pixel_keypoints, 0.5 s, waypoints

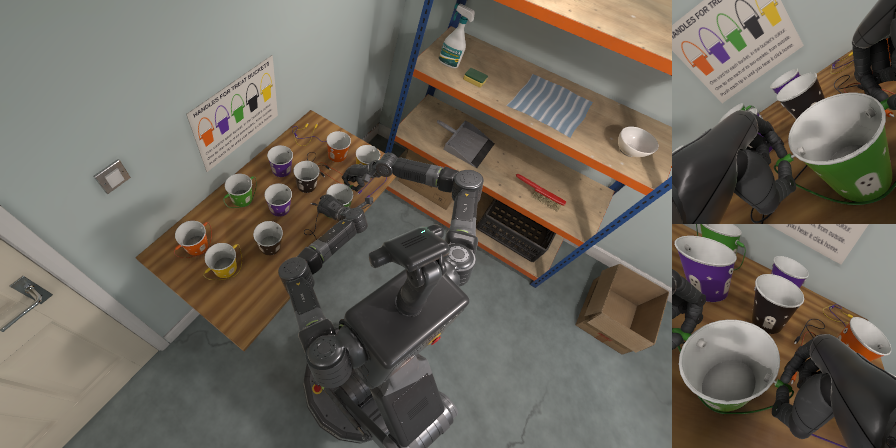R 58 -151 1584, -23 64 73, -76 -59 27, 0, tips 17 35 107, 19 54 109, 7 45 62, -10 43 56, -22 42 50. L -38 -64 1524, -26 18 95, 67 74 4, 0, tips 18 -36 106, 19 -54 108, 6 -45 63, -11 -43 56, -22 -42 51. Base. Camera 2143, 7 -52 -85

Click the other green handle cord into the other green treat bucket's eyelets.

R521412500t502513493i504485488m500500500r500499501l500500500 L498463502t501488493i503514489m500500501r500500500l500500500 B500500500
